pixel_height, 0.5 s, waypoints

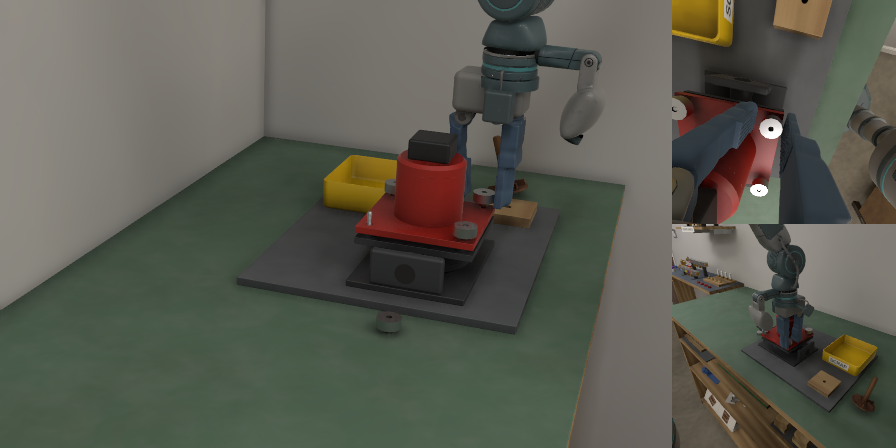R 209 399 1148, 0 100 0, 92 0 -39, 34. Camera 488, 1 36 93, 100 -4 0

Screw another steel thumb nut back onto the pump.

R493195090501533500466
